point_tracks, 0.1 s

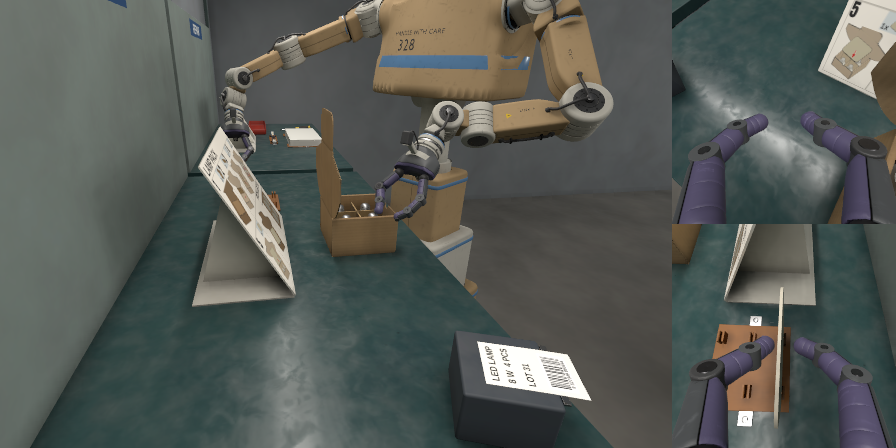R -307 -190 1166, 13 92 -37, -98 6 -19, 17, tips 0 -17 146, 0 17 147. L 106 -26 754, -53 81 -25, -72 -28 63, 30, tips 0 24 146, 0 -23 146. Base. Camera 422, 2 -92 -39
0: (233.5, 128.2, 1.210)
1: (241.0, 160.6, 1.170)
2: (228.5, 161.0, 1.163)
3: (0.000, -0.017, 0.146)
4: (0.000, 0.017, 0.147)
10: (417.7, 163.0, 0.783)
11: (378.8, 206.7, 0.769)
12: (399.2, 213.2, 0.738)
13: (0.000, 0.024, 0.146)
14: (0.000, -0.023, 0.146)
base: (0.000, 0.000, 0.000)

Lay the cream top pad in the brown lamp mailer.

0: (233.5, 128.2, 1.210)
1: (239.6, 160.7, 1.169)
2: (229.9, 161.0, 1.163)
3: (0.000, -0.012, 0.146)
4: (0.000, 0.012, 0.147)
10: (417.6, 163.0, 0.783)
11: (378.7, 206.8, 0.770)
12: (399.1, 213.3, 0.738)
